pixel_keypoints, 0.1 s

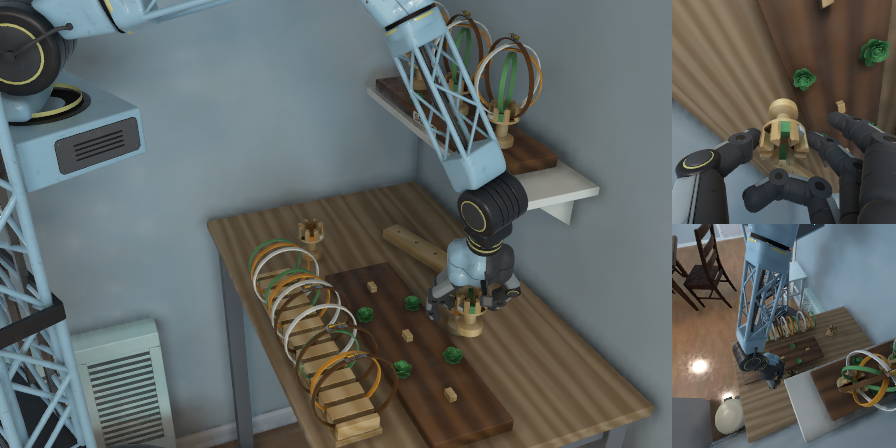R 252 142 1354, 2 63 78, -100 -4 7, 56, tips 0 -42 176, 30 66 178, 0 38 180, -30 -25 119. Base. Camera 949, 0 -86 -51

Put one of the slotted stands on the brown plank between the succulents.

R609549500623609497590602502t500507499i500500500m500493499r500500500 B500500500
